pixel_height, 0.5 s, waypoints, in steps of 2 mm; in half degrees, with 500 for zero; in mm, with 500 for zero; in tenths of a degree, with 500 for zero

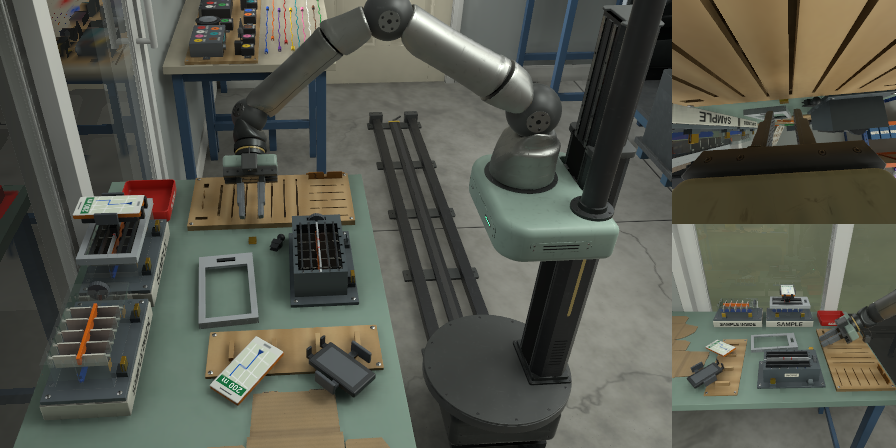R -167 783 1130, 7 57 -82, 100 0 8, 27. Base. Camera 1674, 1 58 81, 100 -1 0

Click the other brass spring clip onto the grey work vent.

R251215444500501500500
